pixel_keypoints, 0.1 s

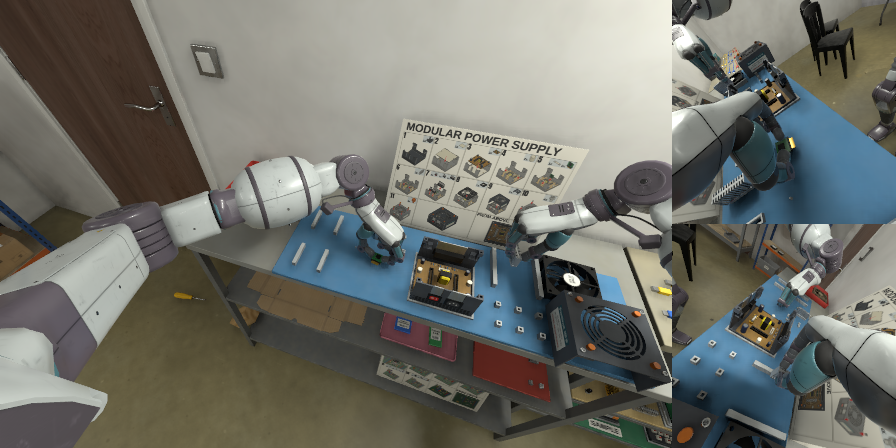R 439 70 692, -1 67 75, -95 -25 21, 0, tips 22 45 153, 24 75 155, 9 56 78. L 114 92 779, -2 73 69, -88 -33 33, 9, tips 24 -36 133, 26 -76 135, 9 -55 82. Base. Head 14 48. Camera 1517, 0 -67 -75

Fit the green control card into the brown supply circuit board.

R709492500684544501679542499t501507498i501494498m500500500 L548497489538544489545548492t500499499i500502499m500500500 B500500500
